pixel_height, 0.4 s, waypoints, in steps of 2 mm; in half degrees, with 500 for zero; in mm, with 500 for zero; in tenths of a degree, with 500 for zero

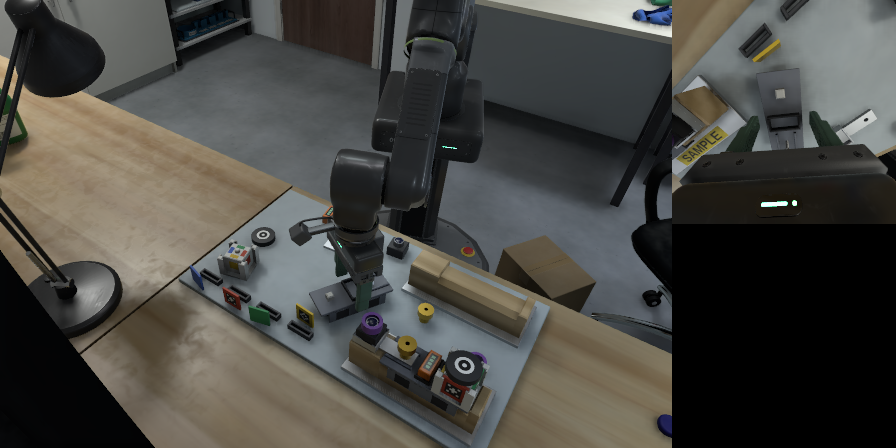R 36 624 551, 0 100 0, -40 -1 92, 72. Base. Camera 1425, 1 66 75, 100 -2 0

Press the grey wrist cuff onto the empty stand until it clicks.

R350293391500500500500 B500500500
